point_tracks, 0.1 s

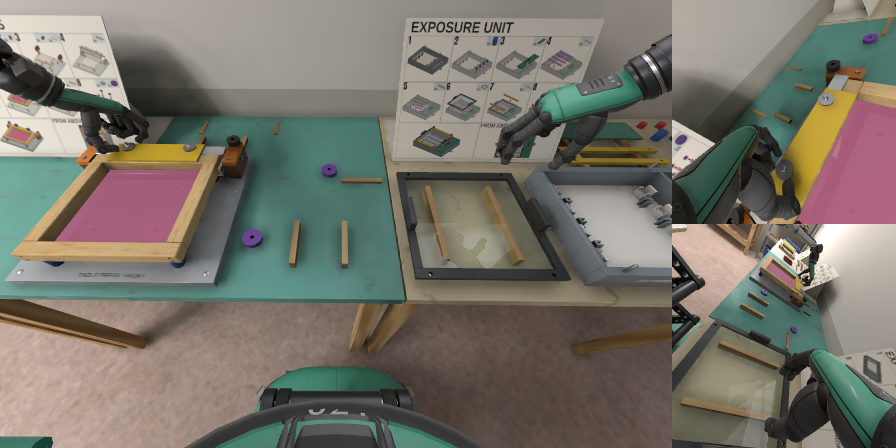R 338 -113 425, 0 57 82, -96 -22 15, 63, tips 15 8 124, 24 86 126, 6 86 126, -10 40 66, -21 39 59. L -475 -174 566, 7 76 65, -52 59 -62, 22, tips 17 -22 107, 17 -73 108, 6 -44 74, -10 -40 65, -22 -40 58. Base. Head 0 46. Camera 442, 0 -58 -82
0: (589.5, 86.0, 0.327)
1: (556.9, 161.8, 0.419)
2: (504.9, 153.3, 0.431)
3: (0.015, 0.008, 0.124)
4: (0.024, 0.086, 0.126)
5: (0.006, 0.086, 0.126)
6: (-0.010, 0.040, 0.066)
7: (-0.021, 0.039, 0.059)
10: (91.5, 89.8, 0.488)
11: (119.0, 151.2, 0.553)
12: (137.9, 144.1, 0.579)
13: (0.017, -0.022, 0.107)
14: (0.017, -0.073, 0.108)
15: (0.006, -0.044, 0.074)
16: (-0.010, -0.040, 0.065)
17: (-0.022, -0.040, 0.058)
base: (0.000, 0.000, 0.000)
head: (0.001, 0.808)

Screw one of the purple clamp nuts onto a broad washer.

0: (589.3, 86.1, 0.327)
1: (556.8, 161.8, 0.419)
2: (504.7, 153.3, 0.432)
10: (81.4, 76.5, 0.469)
11: (111.3, 141.8, 0.534)
12: (131.0, 134.9, 0.560)
14: (0.017, -0.072, 0.107)
17: (-0.021, -0.040, 0.059)
